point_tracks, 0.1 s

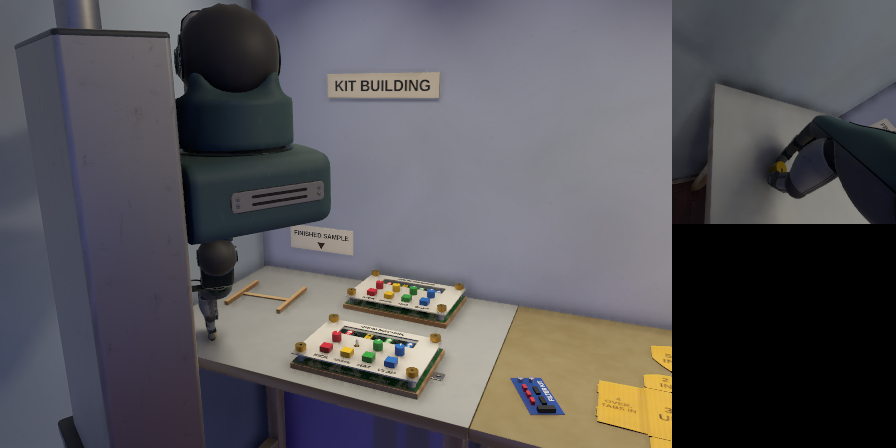R -275 235 1197, 1 97 26, -31 -24 92, 5, tips 15 31 124, 16 59 125, 7 43 68. Base. Camera 550, -1 -97 -26
0: (206.1, 278.6, 1.166)
1: (210.6, 332.4, 1.185)
2: (209.5, 327.6, 1.208)
3: (0.015, 0.031, 0.124)
4: (0.016, 0.059, 0.125)
5: (0.007, 0.043, 0.068)
base: (0.000, 0.000, 0.000)

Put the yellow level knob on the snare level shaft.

0: (205.7, 275.2, 1.164)
1: (210.2, 328.6, 1.186)
2: (209.4, 324.8, 1.204)
3: (0.016, 0.045, 0.120)
4: (0.018, 0.046, 0.121)
5: (0.007, 0.043, 0.065)
